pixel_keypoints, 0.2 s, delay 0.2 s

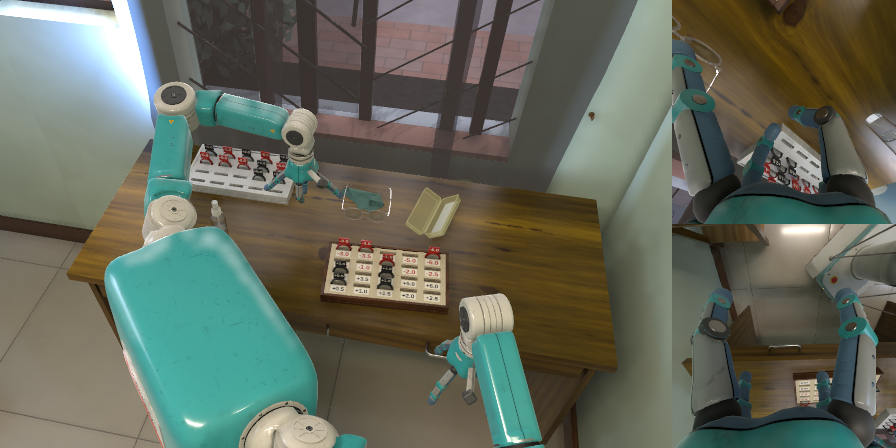R 236 289 1104, 0 67 75, -53 -64 56, 126, tips 0 -73 123, 72 0 123, 0 72 123, -72 0 123. L -84 -75 1517, -1 67 75, -15 74 -66, 17, tips 0 15 123, 96 0 109, 0 -15 123, -93 0 111. Base. Camera 1197, 0 -67 -75

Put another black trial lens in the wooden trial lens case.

R637681500i500500500 L435369532438428532441417528t500500500i500500500m500500500r497500497 B500500500
